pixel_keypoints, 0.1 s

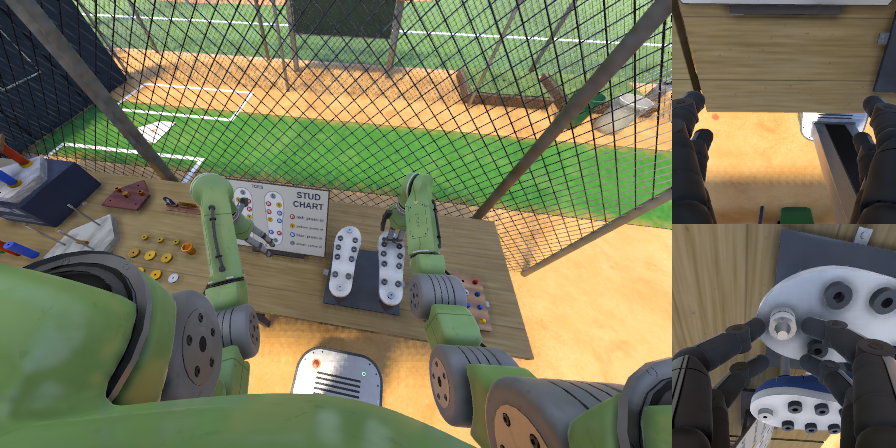R 198 37 848, -14 56 81, 3 82 -57, 28, tips 19 -22 147, 18 22 146, -18 21 146, -18 -22 146. L -281 68 715, 0 57 83, 98 15 -10, 126, tips 18 74 147, 18 -74 147, -18 -74 147, -18 74 147. Base. Camera 914, 0 -56 -83

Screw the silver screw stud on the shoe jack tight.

R563484499549510488555521499t500507500i500493500m500493500r500507500 L398499500433536500390525500 B500500500
